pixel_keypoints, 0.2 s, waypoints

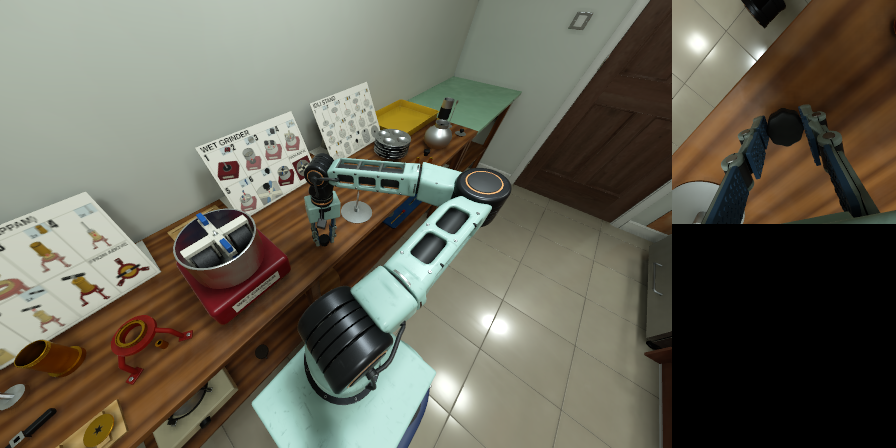R -40 50 778, 0 66 75, -96 21 -19, 38. Base. Camera 672, 0 -66 -75

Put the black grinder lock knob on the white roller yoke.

R485470455493507459480512462 B500500500
